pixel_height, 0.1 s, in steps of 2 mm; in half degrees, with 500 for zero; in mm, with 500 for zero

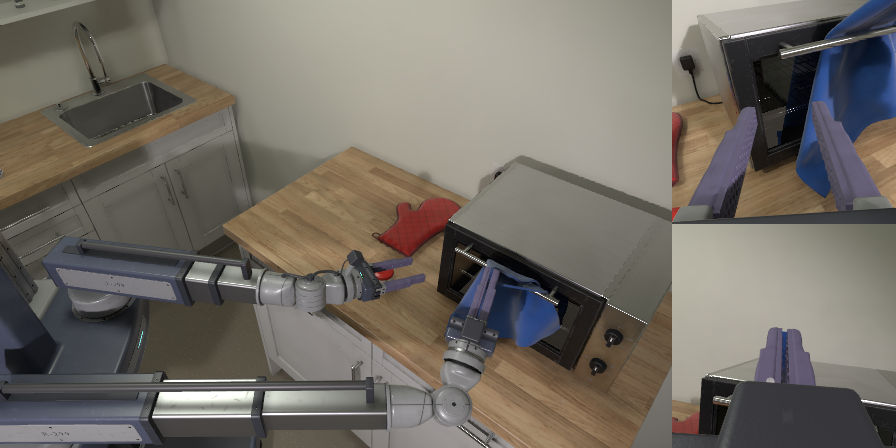R 247 648 595, 41 -39 82, 90 1 -44, 3. L 132 774 736, 92 14 37, 37 0 -93, 46. Camera 1905, -3 65 76, 100 5 0

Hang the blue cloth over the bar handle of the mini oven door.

R477295617490499504498 L412269565500500500500
